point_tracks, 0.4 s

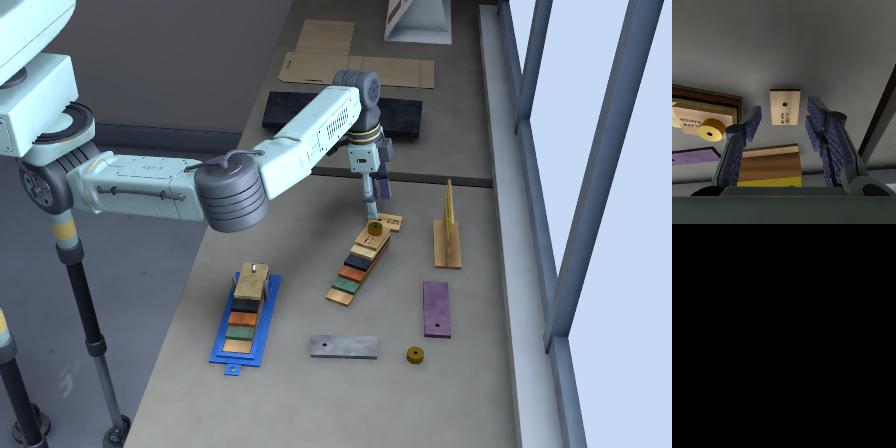R 78 -45 1547, 17 80 58, 25 -60 76, 58. Base. Camera 971, 2 -79 -62
0: (365.6, 148.0, 1.478)
1: (370.5, 211.6, 1.517)
2: (378.7, 188.8, 1.576)
base: (0.000, 0.000, 0.000)

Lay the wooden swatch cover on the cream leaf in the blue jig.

0: (382.7, 164.0, 1.493)
1: (375.7, 225.7, 1.537)
2: (383.5, 202.9, 1.597)
